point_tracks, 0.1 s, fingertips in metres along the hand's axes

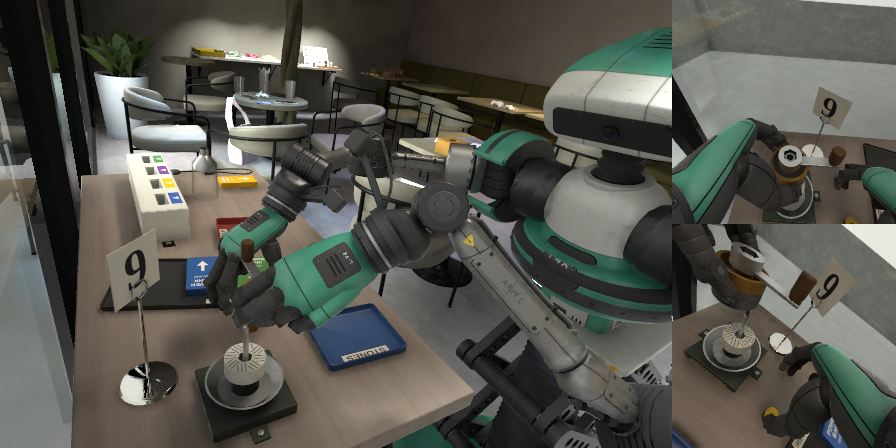R -133 113 610, -8 94 33, -79 14 -60, 63, tips 15 7 124, 23 85 125, 6 86 126, -10 40 66, -21 39 60. L -82 87 464, -56 46 68, 65 -26 71, 45, tips 16 -16 124, 24 -77 126, 6 -77 126, -10 -43 56, -22 -42 51. Camera 460, 12 -89 -43
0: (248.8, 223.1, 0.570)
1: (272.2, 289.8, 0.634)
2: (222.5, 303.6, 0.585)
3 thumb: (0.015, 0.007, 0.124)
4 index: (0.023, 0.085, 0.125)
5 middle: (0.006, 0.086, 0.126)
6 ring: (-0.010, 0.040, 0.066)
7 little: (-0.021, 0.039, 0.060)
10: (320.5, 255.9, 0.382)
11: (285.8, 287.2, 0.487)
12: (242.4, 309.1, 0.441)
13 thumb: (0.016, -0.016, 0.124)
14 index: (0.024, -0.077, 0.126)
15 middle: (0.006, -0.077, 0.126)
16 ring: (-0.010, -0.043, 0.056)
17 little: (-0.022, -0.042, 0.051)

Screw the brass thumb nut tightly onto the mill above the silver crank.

0: (252.3, 227.7, 0.584)
1: (271.9, 287.4, 0.660)
2: (226.6, 304.2, 0.606)
3 thumb: (0.015, 0.008, 0.124)
4 index: (0.023, 0.086, 0.125)
10: (302.8, 253.4, 0.389)
11: (266.2, 287.6, 0.488)
12: (232.4, 304.2, 0.451)
13 thumb: (0.019, -0.045, 0.116)
14 index: (0.023, -0.061, 0.123)
15 middle: (0.006, -0.063, 0.122)
17 little: (-0.021, -0.041, 0.052)
